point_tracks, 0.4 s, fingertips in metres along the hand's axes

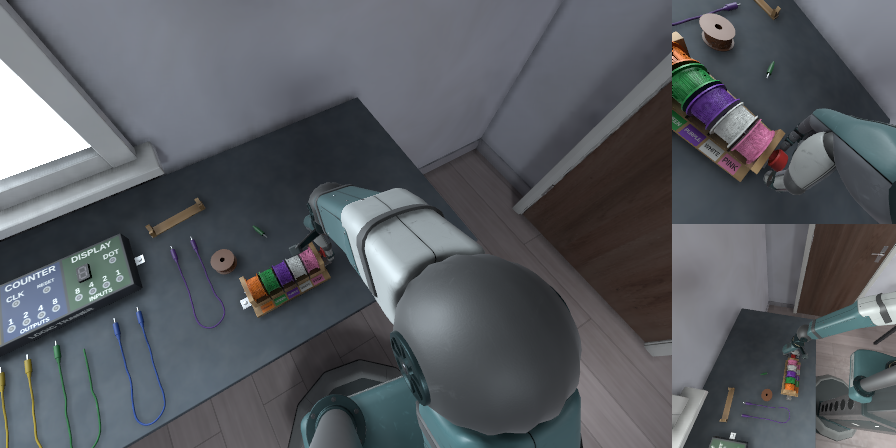R -26 60 733, 22 71 67, -44 -54 71, 23, tips 15 20 124, 15 72 125, 7 44 72. Base. Head 72 63. Camera 735, 0 -45 -89
0: (310.3, 211.1, 0.652)
1: (328.0, 253.7, 0.718)
2: (320.5, 242.8, 0.749)
3 thumb: (0.015, 0.020, 0.124)
4 index: (0.015, 0.072, 0.125)
5 middle: (0.007, 0.044, 0.072)
base: (0.000, 0.000, 0.000)
head: (1.250, 1.101)

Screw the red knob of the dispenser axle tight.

0: (325.8, 244.0, 0.615)
1: (328.2, 257.9, 0.730)
2: (320.9, 241.3, 0.735)
5 middle: (0.007, 0.043, 0.074)
head: (1.249, 1.101)
